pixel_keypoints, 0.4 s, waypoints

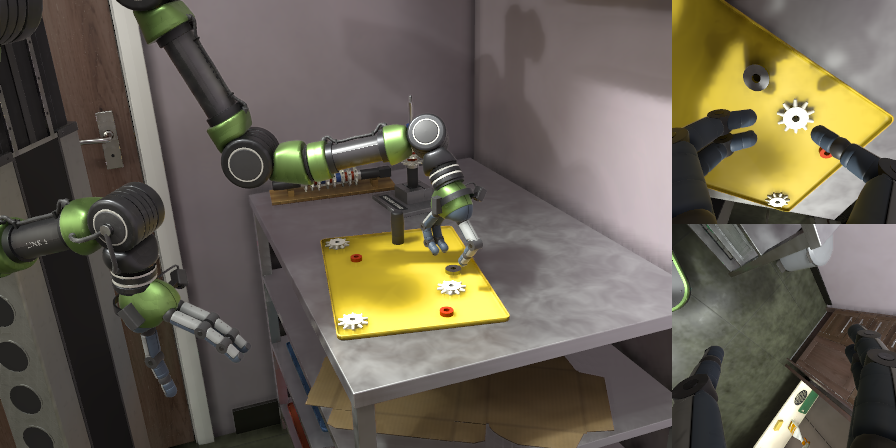R -187 200 924, 60 79 14, 74 -48 -48, 126, tips 0 -75 146, 12 74 147, -12 74 147. L 220 66 1273, 5 93 38, 50 30 -81, 51, tips 0 35 131, 12 -34 133, -12 -33 132. Base. Camera 1435, -7 -92 -39

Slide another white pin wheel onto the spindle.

R310614500i500500500m500500500 L615491492626588494603567495t500500500i500500500m500500500 B500500500
